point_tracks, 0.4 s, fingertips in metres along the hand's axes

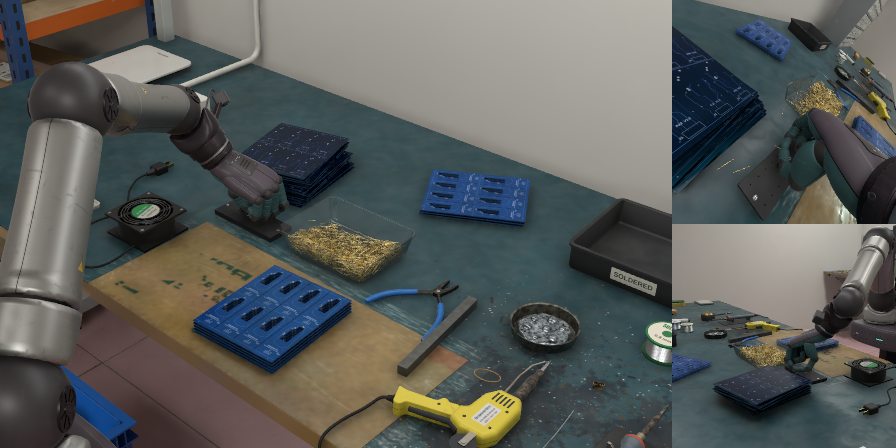R -119 -8 1564, 6 77 63, 95 14 -27, 0, tips 18 39 105, 19 50 107, 7 45 63, -10 43 56, -22 42 51. Base. Camera 821, -1 -85 -53
0: (253.7, 158.5, 1.488)
1: (256.7, 217.2, 1.566)
2: (268.0, 218.9, 1.561)
3 thumb: (0.018, 0.039, 0.105)
4 index: (0.019, 0.050, 0.107)
5 middle: (0.007, 0.045, 0.063)
6 ring: (-0.010, 0.043, 0.056)
7 little: (-0.022, 0.042, 0.051)
base: (0.000, 0.000, 0.000)

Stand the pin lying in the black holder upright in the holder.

0: (253.7, 154.7, 1.484)
1: (256.7, 213.8, 1.563)
2: (268.0, 215.5, 1.557)
3 thumb: (0.018, 0.043, 0.104)
4 index: (0.020, 0.046, 0.105)
6 ring: (-0.010, 0.044, 0.055)
